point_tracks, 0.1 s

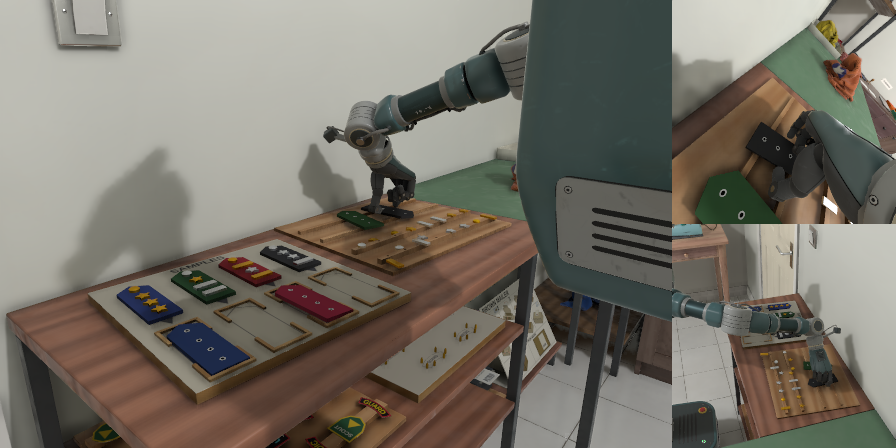R 112 -26 1100, 1 95 30, 64 -24 73, 31, tips 16 15 108, 16 79 109, 6 44 74, -10 40 66, -22 39 59. Base. Camera 1175, -1 -95 -30
0: (387.5, 156.1, 1.064)
1: (379.6, 213.6, 1.081)
2: (393.0, 208.4, 1.118)
3: (0.016, 0.015, 0.108)
4: (0.016, 0.079, 0.109)
5: (0.006, 0.044, 0.074)
6: (-0.010, 0.040, 0.066)
7: (-0.022, 0.039, 0.059)
base: (0.000, 0.000, 0.000)

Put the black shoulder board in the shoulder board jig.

0: (387.7, 156.3, 1.063)
1: (379.9, 213.7, 1.081)
2: (393.0, 208.6, 1.118)
3: (0.016, 0.017, 0.107)
4: (0.016, 0.077, 0.108)
7: (-0.021, 0.039, 0.059)
